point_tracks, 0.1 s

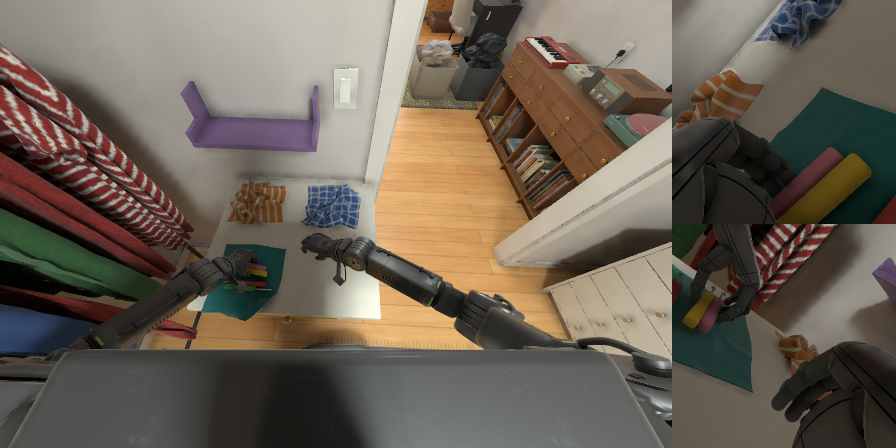R -78 96 720, -31 37 88, -83 -56 -6, 30, tips 13 18 104, 18 61 105, 3 61 105, -11 61 103, -23 62 91. L -279 143 733, -1 53 85, -26 82 -51, 28, tips 12 -19 105, 18 -60 105, 3 -60 105, -10 -59 102, -23 -55 92. Base. Head 0 57. Camera 1548, 1 -53 -84
0: (320.2, 242.0, 0.614)
1: (317.4, 257.2, 0.721)
2: (304.3, 248.6, 0.718)
3: (0.013, 0.018, 0.104)
4: (0.018, 0.061, 0.105)
5: (0.003, 0.061, 0.105)
6: (-0.011, 0.061, 0.103)
7: (-0.023, 0.062, 0.091)
10: (236.4, 251.2, 0.631)
11: (246.4, 273.4, 0.721)
12: (253.0, 260.0, 0.745)
13: (0.012, -0.019, 0.105)
14: (0.018, -0.060, 0.105)
15: (0.003, -0.060, 0.105)
16: (-0.010, -0.059, 0.102)
17: (-0.023, -0.055, 0.092)
base: (0.000, 0.000, 0.000)
head: (0.001, 1.000)

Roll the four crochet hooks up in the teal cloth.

0: (320.3, 242.1, 0.614)
1: (317.4, 257.3, 0.721)
2: (304.3, 248.6, 0.718)
3: (0.013, 0.018, 0.105)
7: (-0.023, 0.063, 0.091)
10: (234.6, 253.4, 0.621)
11: (246.1, 273.6, 0.715)
12: (250.6, 264.3, 0.731)
13: (0.012, -0.032, 0.102)
14: (0.017, -0.052, 0.104)
15: (0.003, -0.056, 0.104)
16: (-0.011, -0.058, 0.102)
